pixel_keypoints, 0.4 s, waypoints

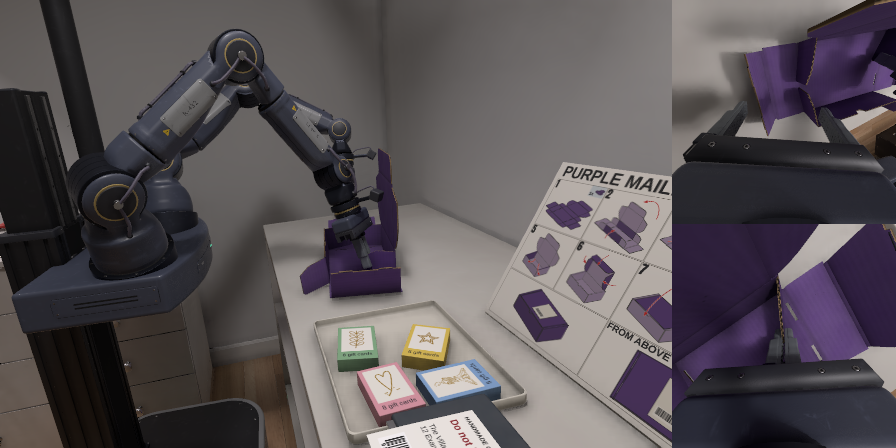R 74 89 948, 36 92 12, -43 28 -86, 2. L 34 -51 1186, 10 99 -3, -23 0 -97, 104. Base. Camera 387, -8 -96 -28

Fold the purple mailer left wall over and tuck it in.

R513488500531556498528561505 L508439491514499492511499495
